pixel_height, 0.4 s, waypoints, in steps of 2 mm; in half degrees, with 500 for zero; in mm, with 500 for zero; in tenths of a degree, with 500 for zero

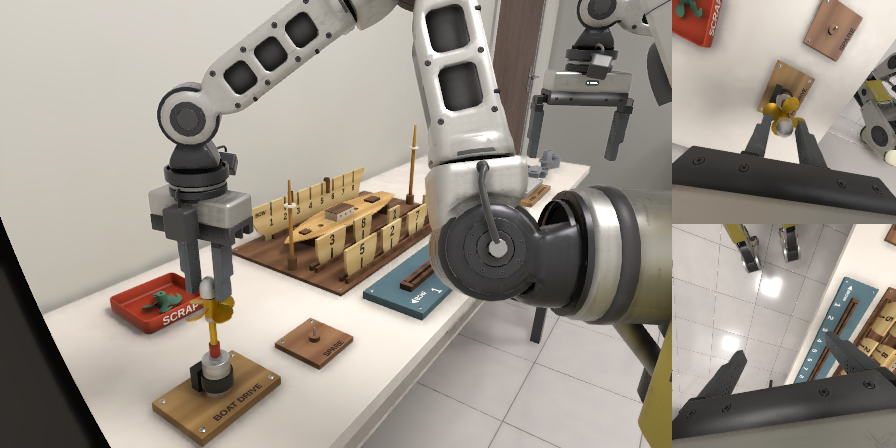R 376 172 746, 0 100 0, -100 0 9, 110. L -153 293 516, 0 100 0, 92 0 -40, 34. Base. Camera 1265, 1 38 93, 100 -1 0

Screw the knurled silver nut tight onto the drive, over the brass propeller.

R571150547 L207284487500484500500 B500500500
